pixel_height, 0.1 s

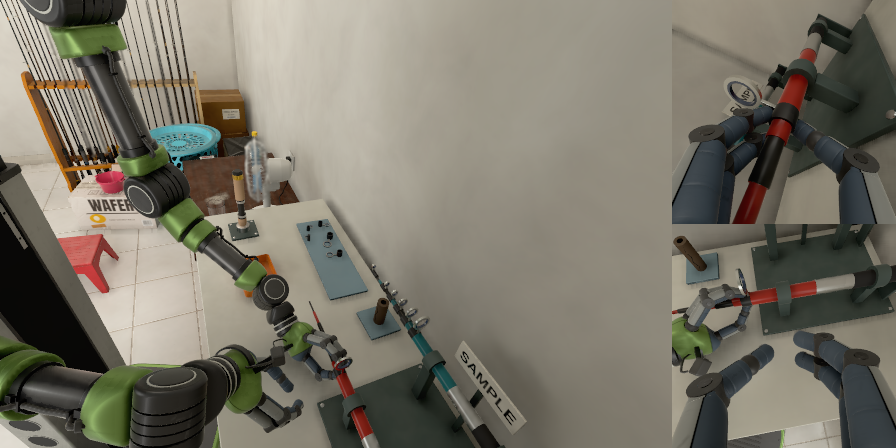R -30 571 265, 61 78 16, 29 -3 -96, 19, tips 0 -18 145, 12 18 147, -12 18 147. L 66 666 372, 79 -12 -61, -11 94 -32, 12, tips 0 16 145, 12 -19 148, -12 -8 144. Base. Camera 747, 5 61 79, 100 -9 0

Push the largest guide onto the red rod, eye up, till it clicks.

R287396176500500500499t500501500i500500500m500501500 L338367081500500500499t500500500i500499500m500500499
